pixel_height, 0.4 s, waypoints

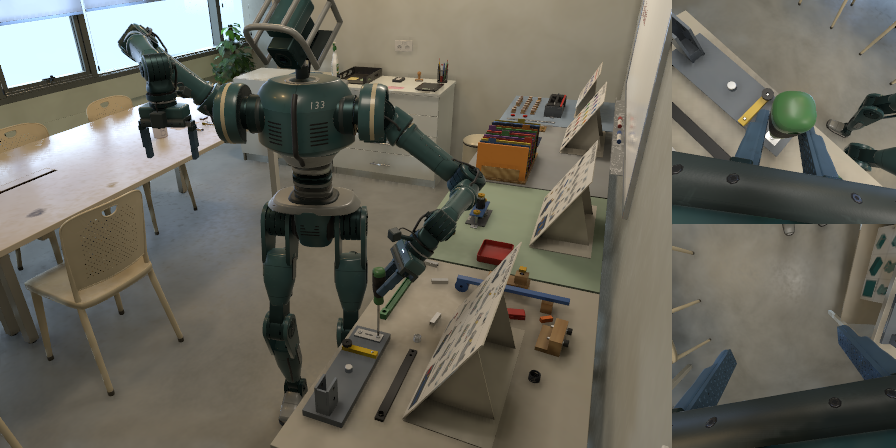R -422 440 1252, 0 100 0, 98 0 -18, 110. L 85 741 1085, -66 75 -6, -10 0 100, 33. Base. Camera 925, -2 46 89, 100 3 0

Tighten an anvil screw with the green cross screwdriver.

R171152485 L380286181500500500492 B500500500
